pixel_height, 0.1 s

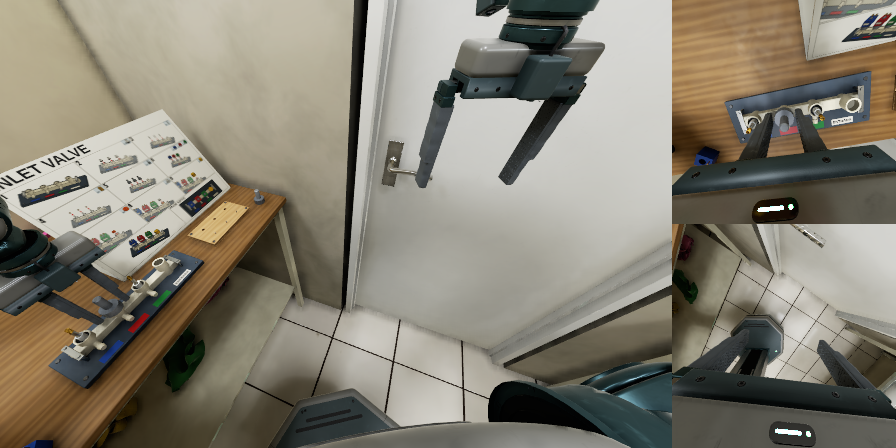R 204 200 299, 0 100 0, 100 0 6, 128. L -477 457 203, -1 100 0, 40 0 92, 42. Base. Camera 515, 0 72 70, 100 0 0

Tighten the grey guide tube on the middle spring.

R465175315 L107306058501432500500 B500500500
